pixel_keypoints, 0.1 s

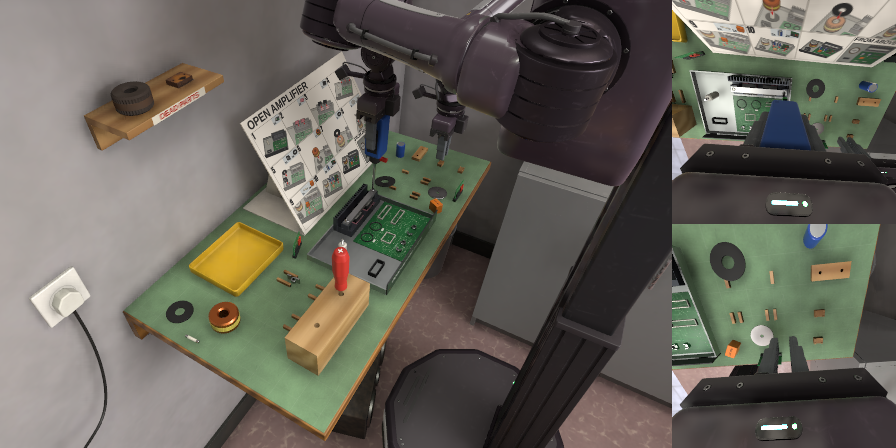R 275 -185 1223, 1 73 69, 51 -59 62, 15. L 92 -196 1085, 1 73 69, 53 -59 61, 42. Base. Camera 804, -1 -72 -69

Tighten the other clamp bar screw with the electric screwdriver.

R612331500 L542303503544366500533382505 B500500500
